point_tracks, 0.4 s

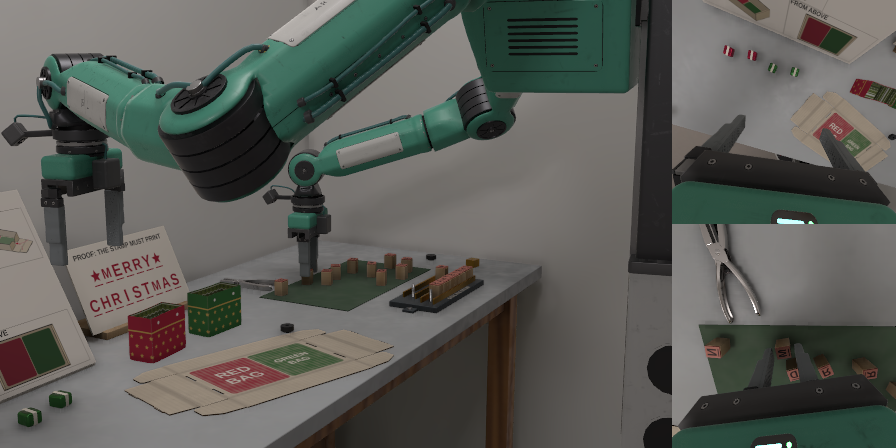R -56 91 1910, 0 98 19, 33 -18 93, 31. L -319 28 1195, 1 98 19, 35 -18 92, 110. Base. Camera 486, -1 -98 -19
0: (307.1, 210.0, 1.887)
1: (303.2, 270.3, 1.886)
2: (312.1, 264.8, 1.933)
10: (81.6, 151.7, 1.173)
11: (115.9, 235.0, 1.255)
12: (55.4, 255.4, 1.135)
base: (0.000, 0.000, 0.000)

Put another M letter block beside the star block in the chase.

0: (307.4, 212.3, 1.888)
1: (306.2, 270.9, 1.901)
2: (309.7, 268.7, 1.920)
10: (81.6, 151.7, 1.172)
11: (115.9, 235.0, 1.255)
12: (55.4, 255.4, 1.135)
